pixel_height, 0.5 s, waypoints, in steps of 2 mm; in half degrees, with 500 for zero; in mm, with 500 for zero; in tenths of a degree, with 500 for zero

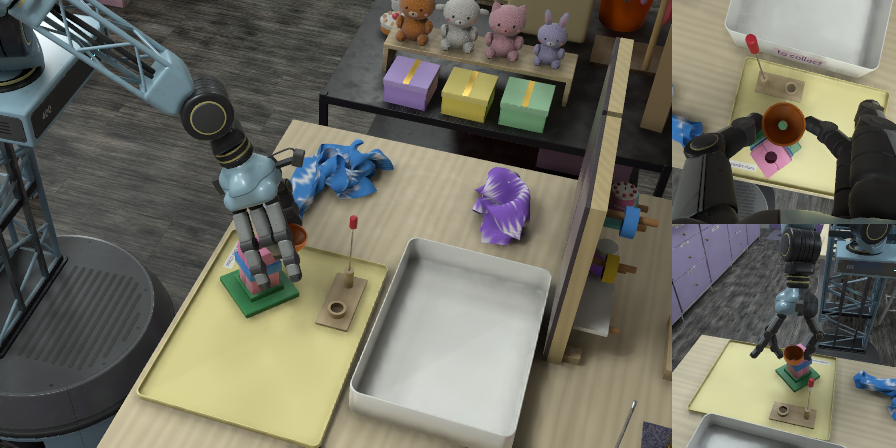R -57 1080 1120, 45 89 -8, -13 -3 -99, 52, tips 0 -39 176, 30 105 173, 0 36 178, -30 100 174. Base. Camera 2029, 1 69 73, 100 -2 0

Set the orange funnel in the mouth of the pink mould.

R258222477502513509486t500507499i500503497m500488498r500494502 B500500500
